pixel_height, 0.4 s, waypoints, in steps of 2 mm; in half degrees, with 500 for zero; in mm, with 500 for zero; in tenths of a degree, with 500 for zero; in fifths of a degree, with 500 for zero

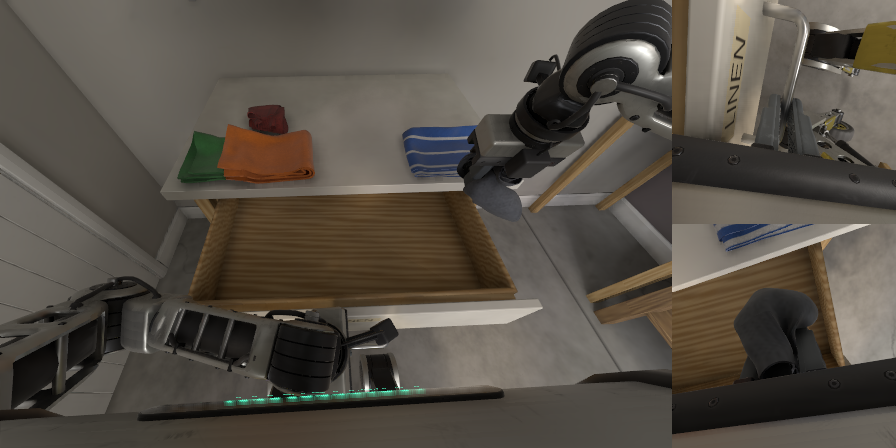R 244 286 297, 1 97 26, 100 0 -2, 22. L 16 480 71, 23 96 18, 5 17 -98, 10. Base. Head -3 54. Camera 1187, 0 81 58, 100 0 0

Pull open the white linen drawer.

R479179450500500500496 L344346355499501502511 B500500500 E500500
